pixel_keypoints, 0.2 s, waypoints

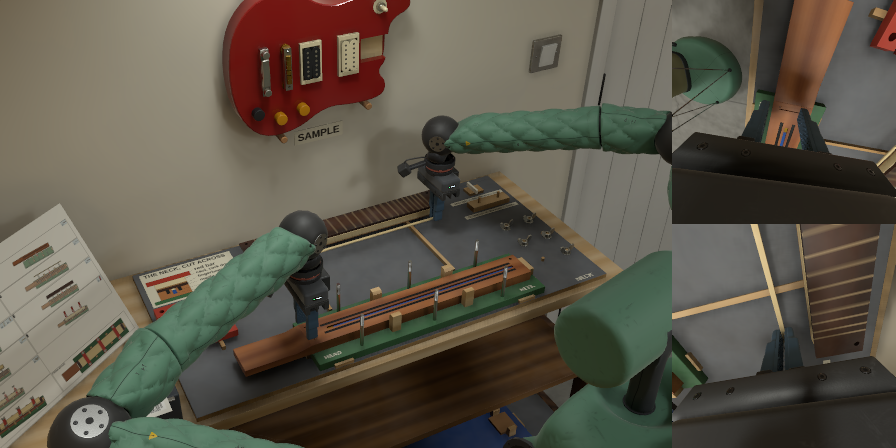R 235 -24 1952, 1 82 57, -44 -51 74, 5. L -56 191 1573, 1 82 57, -44 -51 74, 40. Base. Camera 1150, -1 -82 -57

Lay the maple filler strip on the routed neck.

R616418472614487475610481472 L466575500463634500476663500 B500500500
